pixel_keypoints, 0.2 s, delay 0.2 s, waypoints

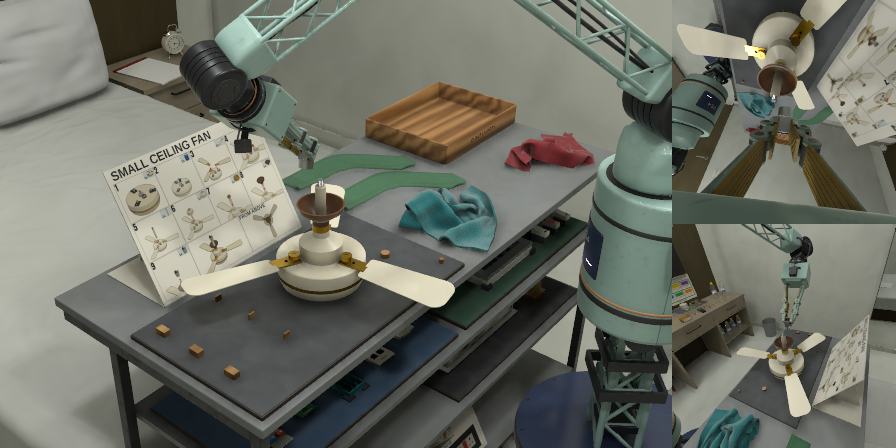R -65 -151 1734, 40 27 88, -85 -27 46, 21. Base. Camera 1885, 0 -86 -51

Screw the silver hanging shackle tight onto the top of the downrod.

R446381494485399496472393493 B500500500
